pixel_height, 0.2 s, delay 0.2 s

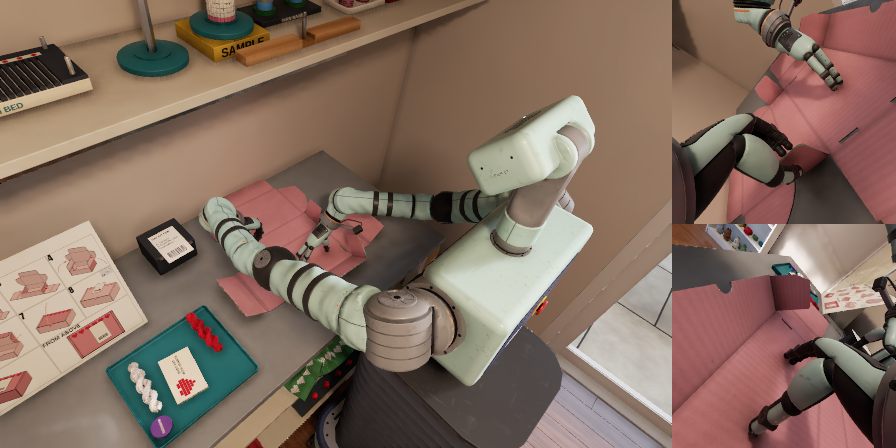R 39 1004 791, -3 100 -1, -78 -3 -62, 81, tips 13 -11 103, 18 89 104, 3 90 105. L -148 954 790, -4 100 3, -66 -1 -75, 23, tips 13 -21 105, 18 -57 105, 4 -57 105. Base. Camera 1017, 8 73 68, 99 -10 0

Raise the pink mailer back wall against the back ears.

R313258002502501497500t500500500i499500500m498504500 L249241061505502505499t500500499i500500500m500500500 B500500500
